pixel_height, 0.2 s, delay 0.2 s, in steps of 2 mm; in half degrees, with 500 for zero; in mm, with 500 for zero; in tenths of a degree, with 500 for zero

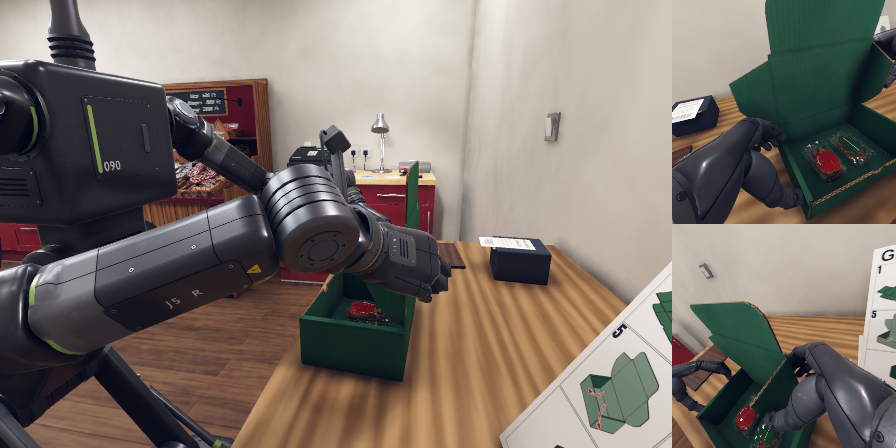R 78 182 447, -2 61 79, 100 4 -1, 67, tips 15 4 124, 21 85 125, 4 86 125, -13 86 122, -27 85 110. L 70 257 665, -11 84 -54, -93 10 35, 75, tips 13 -2 124, 21 -92 125, 4 -91 125, -12 -91 121, -27 -92 108. Base. Camera 1189, 0 25 97, 100 2 0

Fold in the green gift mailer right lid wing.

R395268503501500501495t502505500i500500500m500499500r500500500l499504499 L369270457504499506484t509499501i492510501m500500500r500500500l500498500 B500500500
